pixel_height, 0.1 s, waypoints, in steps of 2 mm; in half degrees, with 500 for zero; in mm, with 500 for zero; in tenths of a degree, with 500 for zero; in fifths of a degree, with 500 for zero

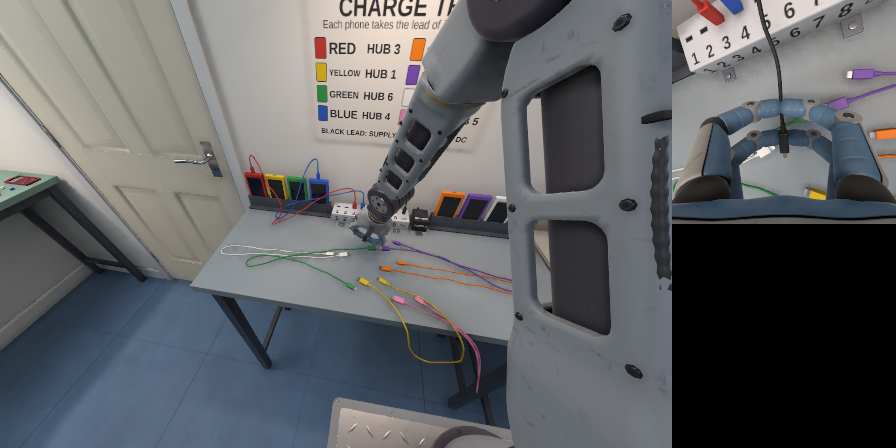R 100 508 509, -7 90 42, 88 25 -39, 0, tips 18 -9 132, 18 4 131, -18 10 129, -18 -11 129. Base. Head 9 42. Camera 1415, 0 67 74, 100 0 0

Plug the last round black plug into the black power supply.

R367232455504499502500t500516487i500477481m500480488r500520487 B500500500 E500500
